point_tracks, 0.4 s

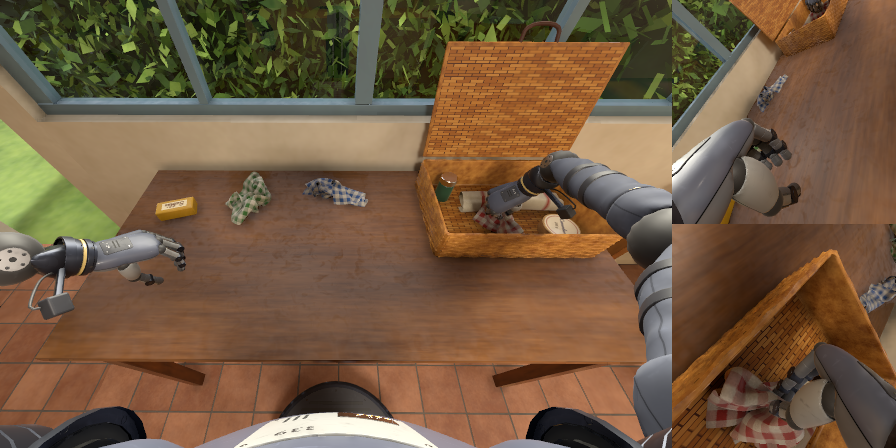R 503 -26 782, 42 33 85, -90 26 35, 1, tips 16 33 126, 20 49 125, 4 50 125, -12 48 122, -27 49 109. L -355 102 540, 5 56 82, -71 60 -37, 30, tips 15 -25 124, 21 -70 125, 4 -70 125, -13 -70 122, -28 -72 109. Base. Head 0 52. Camera 692, 0 -62 -79
0: (504.9, 198.4, 0.680)
1: (503.3, 213.5, 0.778)
2: (495.5, 215.4, 0.786)
3: (0.016, 0.033, 0.126)
4: (0.020, 0.049, 0.125)
5: (0.004, 0.050, 0.125)
6: (-0.012, 0.048, 0.122)
7: (-0.027, 0.049, 0.109)
10: (125.6, 243.1, 0.441)
11: (155.6, 279.5, 0.531)
12: (178.1, 263.5, 0.550)
13: (0.015, -0.025, 0.124)
14: (0.021, -0.070, 0.125)
15: (0.004, -0.070, 0.125)
16: (-0.013, -0.070, 0.122)
17: (-0.028, -0.072, 0.109)
base: (0.000, 0.000, 0.000)
head: (0.001, 0.907)

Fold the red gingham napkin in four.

0: (488.6, 203.4, 0.703)
1: (490.1, 218.6, 0.798)
2: (483.0, 220.4, 0.806)
3: (0.017, 0.052, 0.119)
4: (0.020, 0.039, 0.121)
5: (0.005, 0.046, 0.123)
6: (-0.012, 0.047, 0.122)
7: (-0.027, 0.050, 0.109)
10: (125.6, 243.1, 0.441)
11: (155.6, 279.4, 0.531)
12: (178.1, 263.5, 0.550)
14: (0.021, -0.070, 0.126)
15: (0.004, -0.069, 0.126)
16: (-0.012, -0.069, 0.122)
